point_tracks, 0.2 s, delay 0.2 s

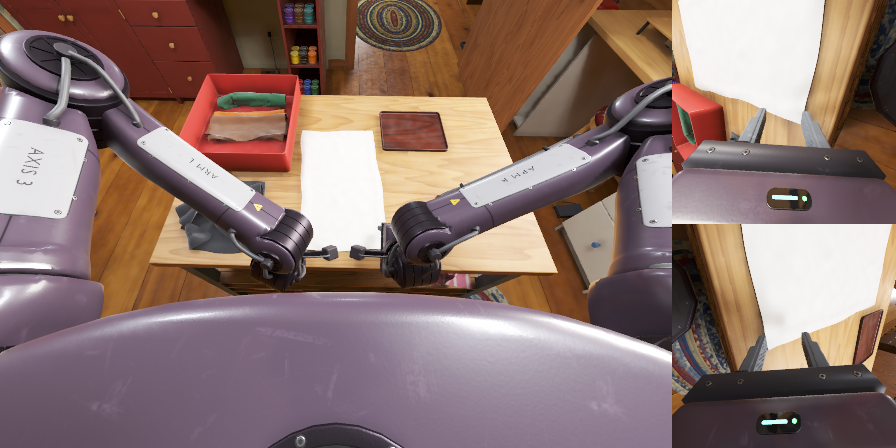R 117 41 608, -7 -14 99, 0 -99 -14, 50. L -86 40 610, 7 -15 99, 0 99 15, 50. Base. Head 0 63. Camera 603, 0 -46 -89
0: (396.4, 251.3, 0.490)
1: (380.8, 252.5, 0.613)
2: (381.6, 225.5, 0.603)
10: (288.9, 251.6, 0.491)
11: (301.5, 252.4, 0.615)
12: (300.8, 225.2, 0.604)
base: (0.000, 0.000, 0.000)
head: (-0.001, 1.100)

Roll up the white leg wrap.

0: (396.4, 241.6, 0.465)
1: (378.4, 253.6, 0.584)
2: (378.7, 222.1, 0.584)
10: (288.3, 241.3, 0.465)
11: (303.3, 253.5, 0.584)
12: (302.9, 221.9, 0.585)
head: (0.000, 1.099)
